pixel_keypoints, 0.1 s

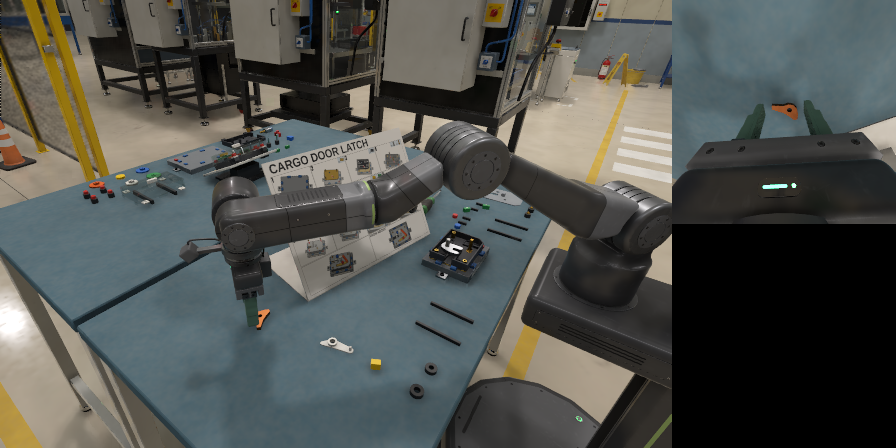R -164 160 716, -2 85 52, -33 -50 80, 56. Base. Camera 553, 2 -86 -52

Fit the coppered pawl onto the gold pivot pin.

R411551508422646509413608506 B500500500
